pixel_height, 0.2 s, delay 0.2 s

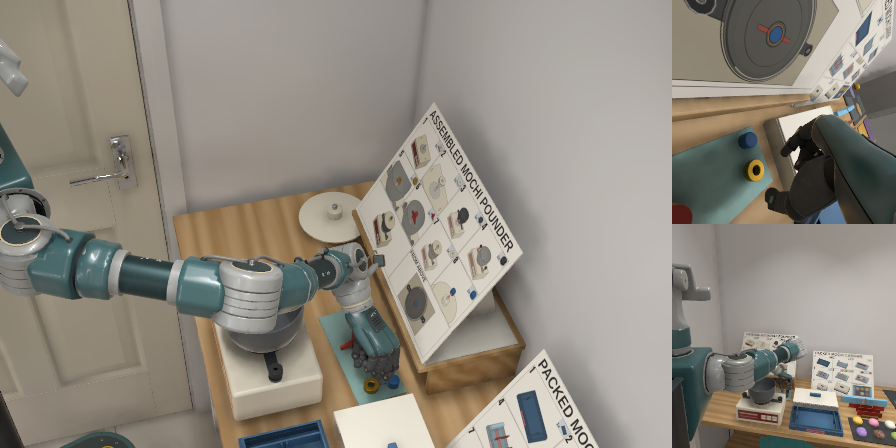R 104 1385 977, -16 96 -22, 78 -1 -62, 26, tips 15 18 124, 15 75 125, 6 43 74, -10 40 66, -21 39 60. Base. Camera 1449, 2 71 70, 100 -3 0

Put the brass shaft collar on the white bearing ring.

R371378030500500500501t500500500i500500500m500500500r500500500l500501500 B500500500
